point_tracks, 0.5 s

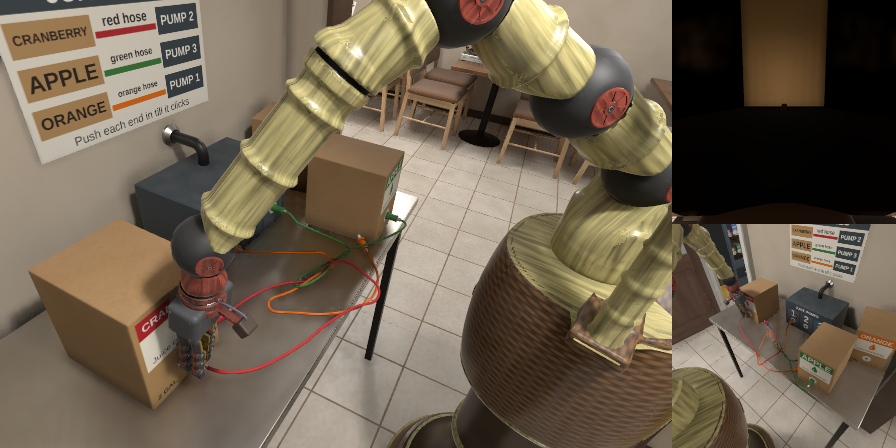R -238 234 701, -24 74 62, 41 -51 76, 18. Base. Camera 686, 9 -81 -58
0: (200.1, 316.2, 0.626)
1: (190.6, 366.2, 0.686)
2: (205.3, 349.3, 0.715)
base: (0.000, 0.000, 0.000)

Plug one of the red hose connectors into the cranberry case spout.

0: (193.6, 311.3, 0.630)
1: (187.8, 356.9, 0.698)
2: (195.6, 348.4, 0.713)
